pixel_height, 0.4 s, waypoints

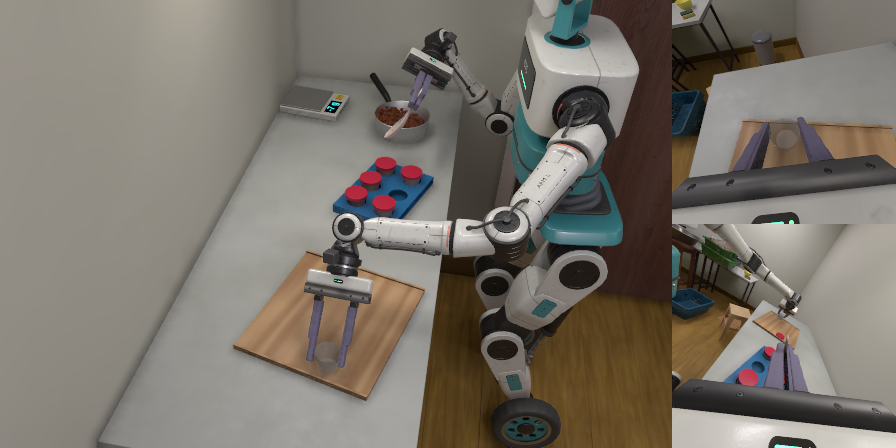R 211 867 1568, -32 24 -92, -89 -40 21, 3. L -10 1046 873, -18 71 -68, -97 -1 25, 51. Base. Camera 1091, 1 63 78, 100 -1 0

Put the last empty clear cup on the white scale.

R414102224500500500497 L326342085500501500498 B500500500
